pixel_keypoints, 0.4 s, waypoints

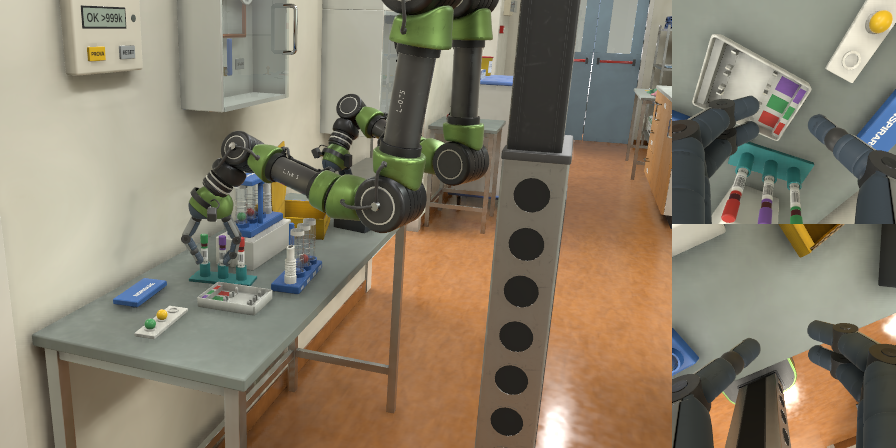R 0 -65 1809, -1 91 41, 60 -32 73, 39, tips 0 -28 145, 12 27 146, -12 27 146. L -260 69 1434, -2 96 29, -99 1 -10, 40, tips 0 29 145, 12 -28 147, -12 -28 146. Base. Camera 593, 3 -96 -28

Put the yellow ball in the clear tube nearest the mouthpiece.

R500398500493466502505458498t500501500i500500500m500500500 L322523443308610441342606448t500500500i500500500m500500500 B500500500
